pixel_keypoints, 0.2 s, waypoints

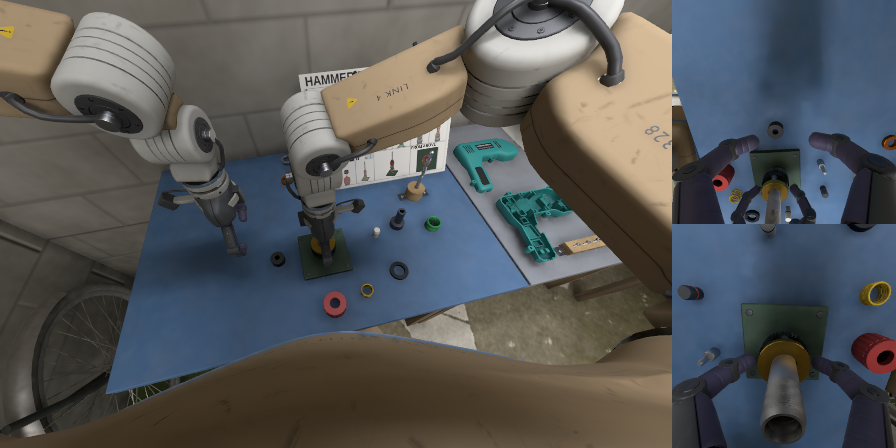R -30 47 527, 0 54 84, 22 82 -52, 62, tips 0 -40 140, 0 39 141. L -192 19 468, 0 53 85, -21 -83 52, 52, tips 0 35 134, 0 -34 134. Base. Head -6 57. Camera 527, 0 -53 -85

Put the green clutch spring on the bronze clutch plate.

R494474476492501478499542484t500505493i500496493 L383458500408489503408537496t500500500i500500500
